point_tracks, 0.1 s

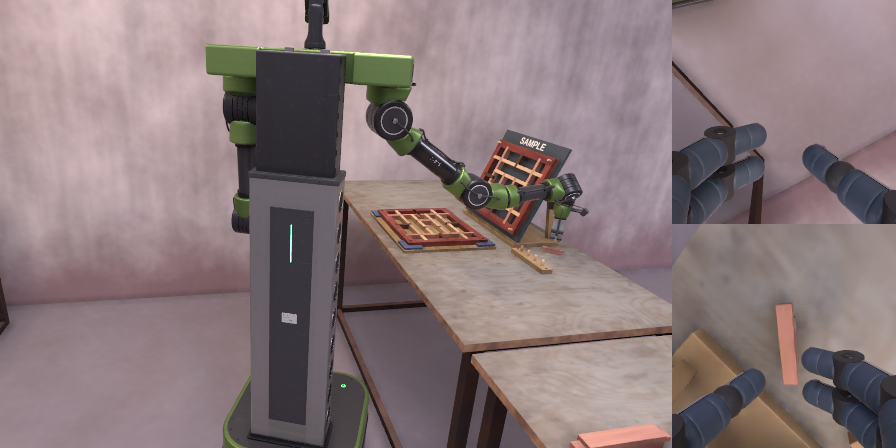R 817 40 1788, 2 87 49, -44 45 -78, 23, tips 0 -20 145, 12 20 146, -12 19 146. L -299 -104 1984, -5 88 48, -89 -26 38, 23, tips 0 21 145, 12 -20 147, -12 -19 146. Base. Camera 677, 5 -94 -34
0: (561.8, 205.0, 1.729)
1: (555.6, 231.1, 1.804)
2: (554.7, 236.5, 1.771)
3: (0.000, -0.020, 0.145)
4: (0.012, 0.020, 0.146)
5: (-0.012, 0.019, 0.146)
10: (261.7, 170.7, 1.927)
11: (258.0, 196.5, 1.992)
12: (266.7, 199.0, 1.976)
13: (0.000, 0.021, 0.145)
14: (0.012, -0.020, 0.147)
15: (-0.012, -0.019, 0.146)
base: (0.000, 0.000, 0.000)

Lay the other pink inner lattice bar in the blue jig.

0: (562.0, 205.6, 1.729)
1: (555.8, 231.7, 1.805)
2: (554.8, 237.1, 1.772)
4: (0.012, 0.019, 0.147)
10: (261.8, 170.6, 1.926)
11: (258.1, 196.5, 1.991)
12: (266.8, 199.0, 1.975)
13: (0.000, 0.021, 0.146)
14: (0.012, -0.019, 0.147)
